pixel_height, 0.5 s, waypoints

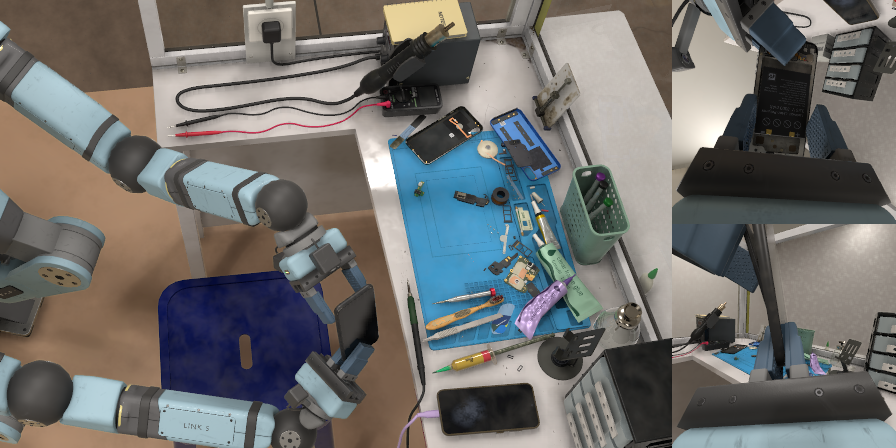R 97 1350 506, 58 -52 63, 61 -24 -76, 7. L 70 1274 548, 56 45 -70, 78 1 63, 57. Camera 1518, 4 88 47, 100 -5 0

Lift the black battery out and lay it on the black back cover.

R358347168500500500499 L344263254523500487497
